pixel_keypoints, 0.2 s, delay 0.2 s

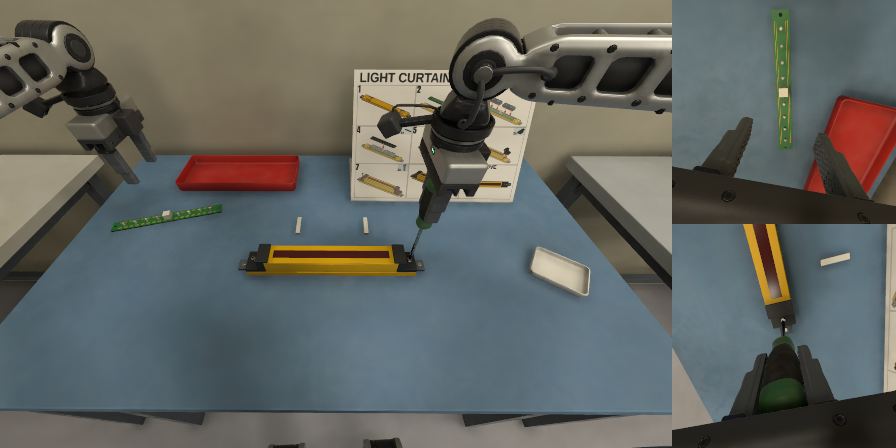R 151 -27 417, 1 66 75, 0 -75 66, 29. L -401 -117 528, 0 66 75, 0 -75 66, 63. Base. Head -2 49. Camera 471, 0 -66 -75

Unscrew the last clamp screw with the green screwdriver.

R616381512595491517588465502 L265326499 B500500500
